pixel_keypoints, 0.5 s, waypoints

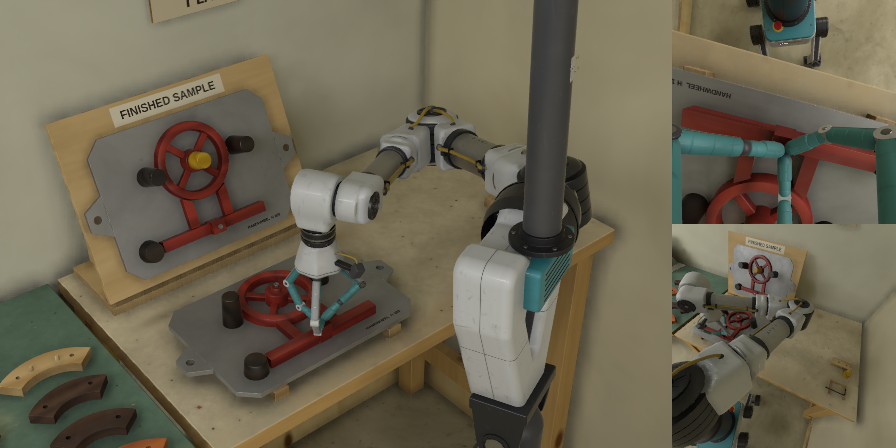R -26 194 1691, 2 83 55, -92 23 -32, 3, tips 0 -6 164, 8 4 167, -8 5 167. Base. Camera 1141, -2 -83 -55

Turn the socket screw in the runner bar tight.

R483580500488662494482655506t500502499i493497496m507496495
